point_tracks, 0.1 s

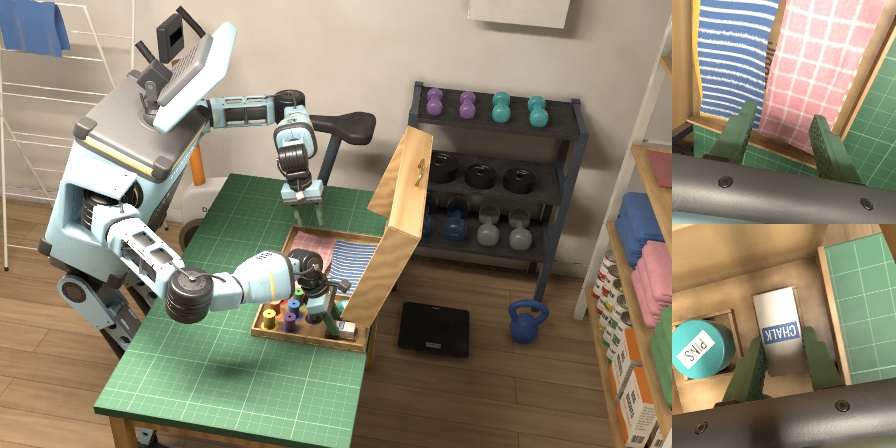R 1 263 1791, 38 79 48, -17 57 -80, 33. L -72 -8 1970, 20 82 53, -97 8 25, 50. Base. Camera 1280, 4 -82 -57
0: (317.4, 289.7, 1.733)
1: (337.3, 317.2, 1.812)
2: (333.7, 331.4, 1.769)
10: (300.1, 184.5, 1.906)
11: (298.1, 221.1, 1.979)
12: (321.6, 219.2, 1.962)
base: (0.000, 0.000, 0.000)

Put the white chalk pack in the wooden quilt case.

0: (317.4, 291.0, 1.736)
1: (337.2, 318.5, 1.814)
2: (333.7, 332.4, 1.772)
